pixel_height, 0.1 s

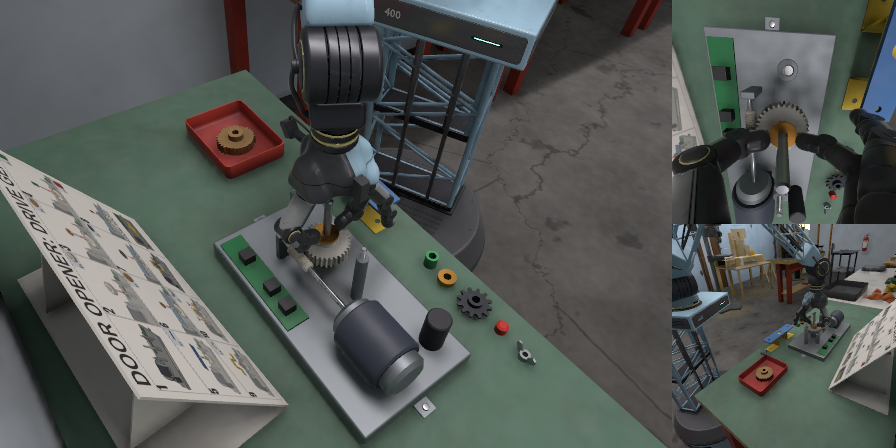R 26 579 494, 1 100 0, 79 0 62, 30, tips 0 -29 158, 30 94 176, 0 24 160, -30 94 176. Camera 676, 5 75 66, 100 -7 0

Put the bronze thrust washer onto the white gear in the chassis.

R327231097500501500502t500499500i500500500m500501500r500500500
